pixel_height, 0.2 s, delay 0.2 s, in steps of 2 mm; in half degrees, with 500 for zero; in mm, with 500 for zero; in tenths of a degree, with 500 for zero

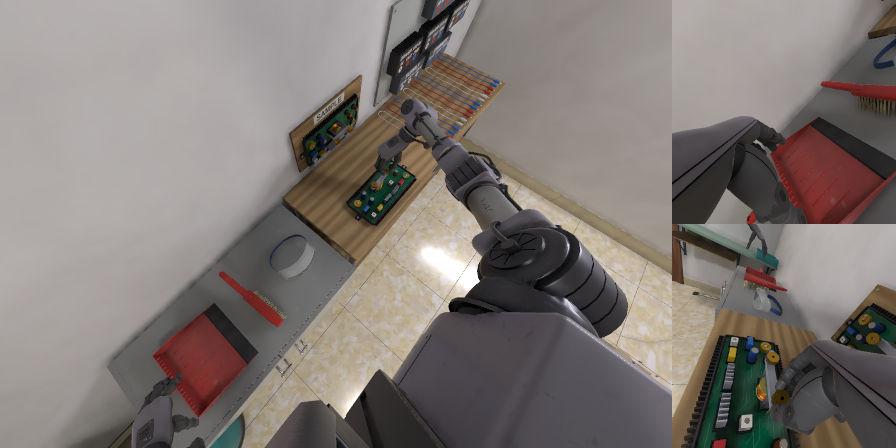R 204 754 523, 5 99 -16, -95 -1 -32, 16, tips 15 32 125, 22 63 125, 5 64 126, -12 42 57, -28 39 51. L -386 691 -213, -9 100 -1, 63 5 -78, 96, tips 15 12 123, 26 -105 124, 5 -106 125, -16 -106 122, -40 -102 103. Base. Camera 1666, 0 93 36, 100 0 0

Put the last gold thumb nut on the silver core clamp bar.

R386169454500500500485t500514496i499494498m500492497r500501499l500501499 L183400487 B500500500
